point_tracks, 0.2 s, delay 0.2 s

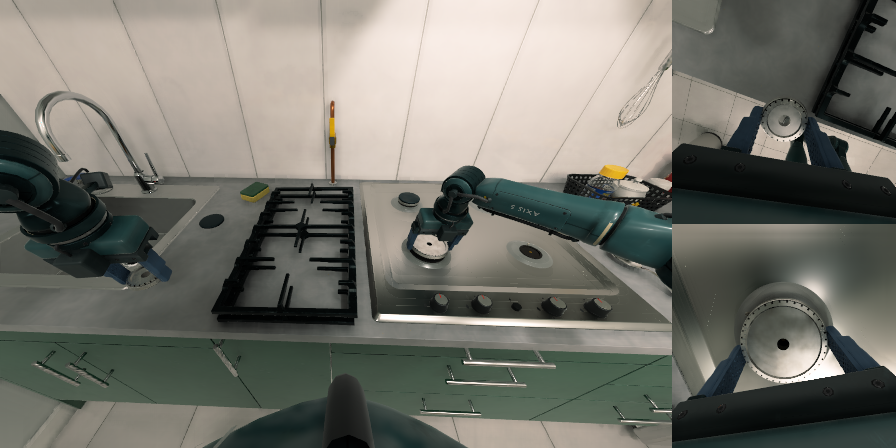R 253 56 605, 0 64 77, 100 2 -2, 97. L -319 84 372, -3 64 77, 99 -6 9, 52. Base. Head 2 38. Camera 451, 0 -79 -62
0: (445.6, 213.9, 0.513)
1: (407.1, 243.2, 0.606)
2: (450.6, 244.3, 0.604)
10: (82.7, 228.7, 0.280)
11: (165.8, 271.9, 0.375)
12: (119.4, 275.2, 0.369)
base: (0.000, 0.000, 0.000)
head: (0.037, 0.665)

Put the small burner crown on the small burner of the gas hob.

0: (443.8, 217.7, 0.520)
1: (407.7, 246.1, 0.613)
2: (447.1, 247.2, 0.611)
10: (82.4, 228.6, 0.279)
11: (162.5, 272.1, 0.374)
12: (122.4, 275.0, 0.369)
head: (0.034, 0.664)
